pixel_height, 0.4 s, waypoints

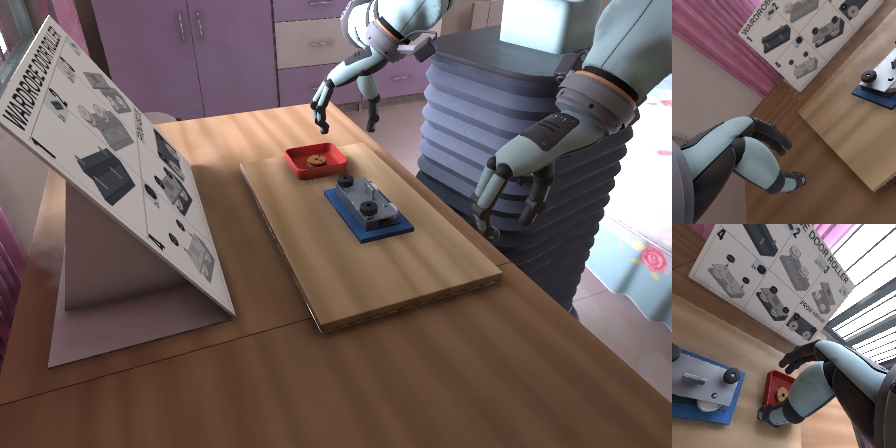R 17 271 673, 0 100 -1, -100 0 4, 55, tips 12 5 104, 20 73 105, 6 73 105. L 173 262 398, 0 100 0, 93 0 37, 33, tips 13 -16 105, 20 -62 105, 5 -62 105. Base. Camera 392, 0 55 83, 100 0 0

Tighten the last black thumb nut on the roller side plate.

R347092140501471500501t500500500i500500500m500500500 L508220129500500500501t500500500i500500500m500500500 B500500500
